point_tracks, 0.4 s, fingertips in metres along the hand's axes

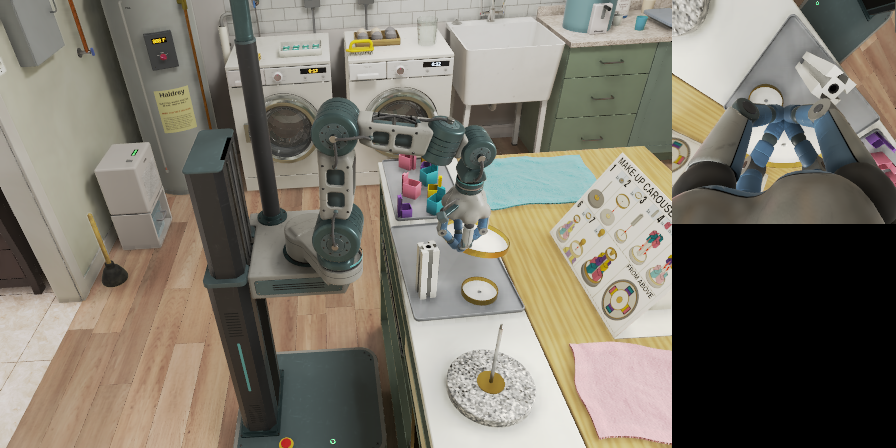R 294 44 1232, 3 77 63, -2 -63 77, 3, tips 0 -11 157, 10 0 157, 0 11 157, -10 0 157. Base. Camera 961, -5 -81 -59
0: (465.4, 201.2, 1.156)
1: (459.8, 244.9, 1.223)
2: (457.9, 238.6, 1.241)
3 thumb: (0.000, -0.011, 0.157)
4 index: (0.010, 0.000, 0.157)
5 middle: (0.000, 0.011, 0.157)
6 ring: (-0.010, 0.000, 0.157)
base: (0.000, 0.000, 0.000)

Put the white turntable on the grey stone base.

0: (462.2, 200.5, 1.102)
1: (457.9, 247.9, 1.163)
2: (462.0, 243.3, 1.176)
3 thumb: (0.000, 0.018, 0.135)
4 index: (-0.029, 0.000, 0.122)
5 middle: (0.000, -0.030, 0.122)
6 ring: (0.030, 0.000, 0.123)
